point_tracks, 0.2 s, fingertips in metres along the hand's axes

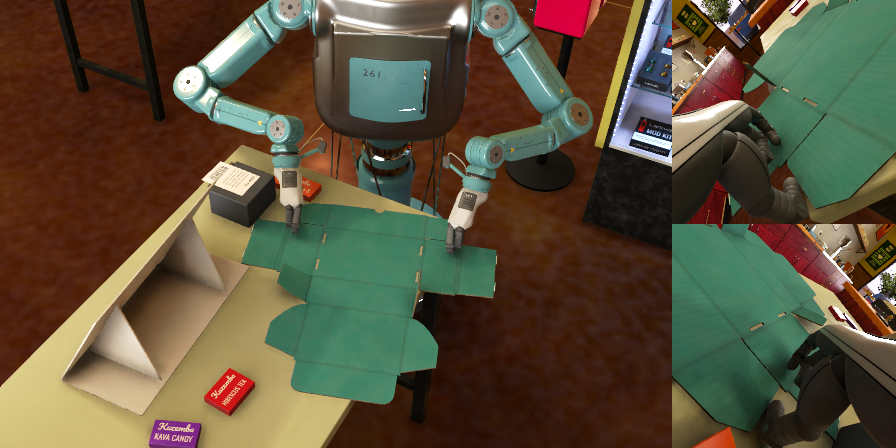R -95 0 1961, 1 77 63, 3 63 -77, 28, tips 15 17 106, 16 77 108, 6 44 74. L 274 47 1913, -3 77 64, 38 -59 72, 29, tips 14 -17 107, 16 -77 107, 6 -44 74. Base. Camera 1385, -1 -71 -71
0: (292.3, 181.8, 1.885)
1: (294.5, 216.6, 1.979)
2: (294.4, 229.5, 1.942)
3 thumb: (0.015, 0.017, 0.106)
4 index: (0.016, 0.077, 0.108)
5 middle: (0.006, 0.044, 0.074)
10: (461.1, 202.6, 1.836)
11: (457.5, 237.3, 1.930)
12: (451.6, 250.1, 1.895)
13 thumb: (0.014, -0.017, 0.107)
14 index: (0.016, -0.077, 0.107)
15 middle: (0.006, -0.044, 0.074)
base: (0.000, 0.000, 0.000)

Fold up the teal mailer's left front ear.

0: (294.1, 182.7, 1.884)
1: (296.2, 217.4, 1.979)
2: (296.4, 230.5, 1.941)
3 thumb: (0.017, 0.017, 0.107)
10: (460.5, 200.6, 1.840)
11: (456.8, 235.2, 1.935)
12: (451.4, 248.1, 1.900)
13 thumb: (0.016, -0.017, 0.107)
15 middle: (0.007, -0.043, 0.073)
